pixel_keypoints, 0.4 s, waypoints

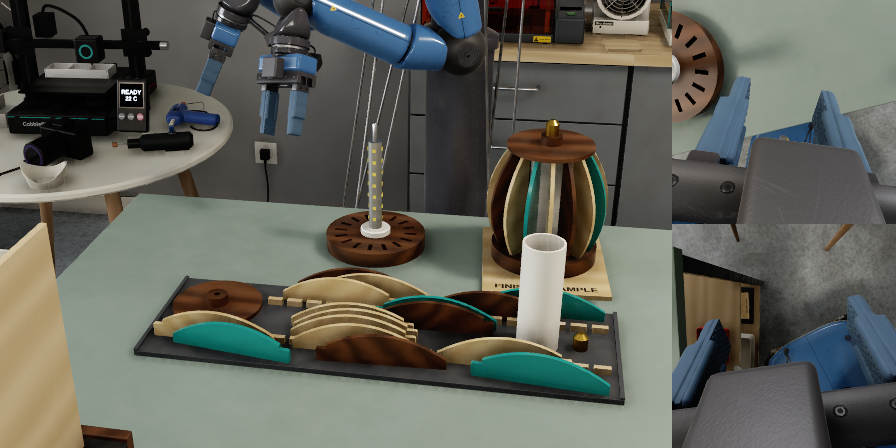R -252 -284 1899, -40 83 39, -1 -43 90, 94. L -94 -164 1650, -10 99 0, -77 -8 63, 51. Base. Camera 1593, -2 -90 -43

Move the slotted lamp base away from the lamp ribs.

R394202500 L480241494460339463491333478 B500500500
